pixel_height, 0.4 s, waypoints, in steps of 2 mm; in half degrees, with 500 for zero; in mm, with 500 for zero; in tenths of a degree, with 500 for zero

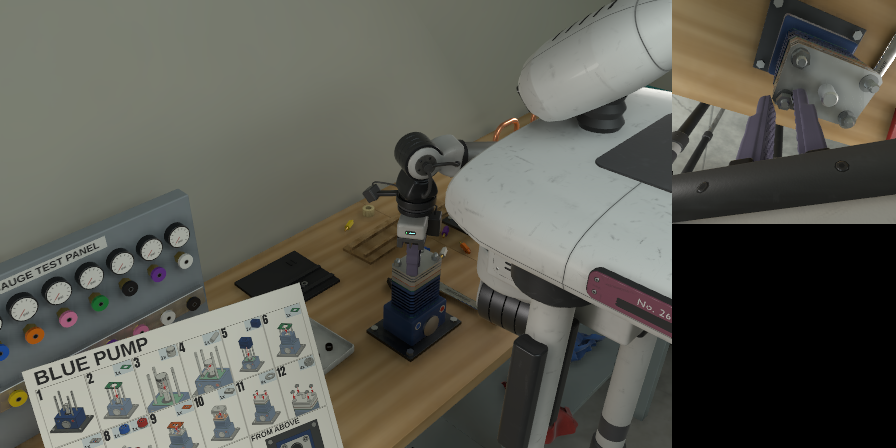R 117 743 1005, -1 100 0, 24 0 97, 18. Base. Camera 1751, -2 54 84, 100 3 0

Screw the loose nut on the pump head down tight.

R412264504500493500491
